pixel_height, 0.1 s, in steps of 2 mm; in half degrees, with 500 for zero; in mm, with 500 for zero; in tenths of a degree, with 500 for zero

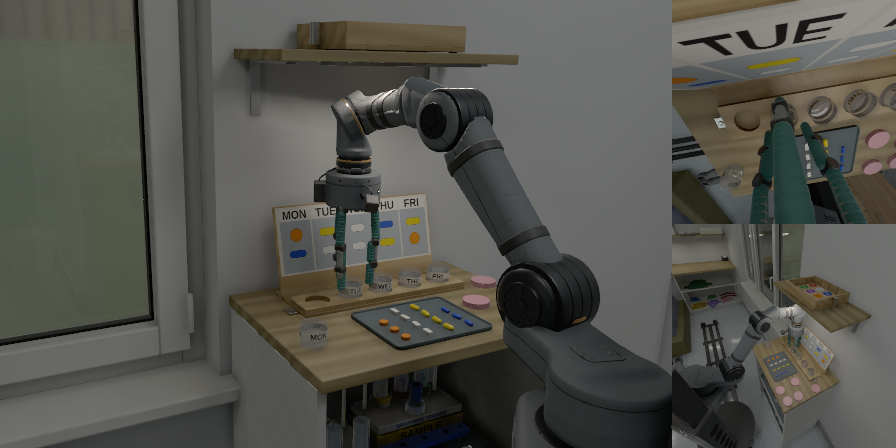R 35 401 1174, 0 100 0, 47 0 88, 56. Base. Camera 1253, 1 25 97, 100 -2 0

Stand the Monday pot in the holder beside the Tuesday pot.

R348268434 B500500500
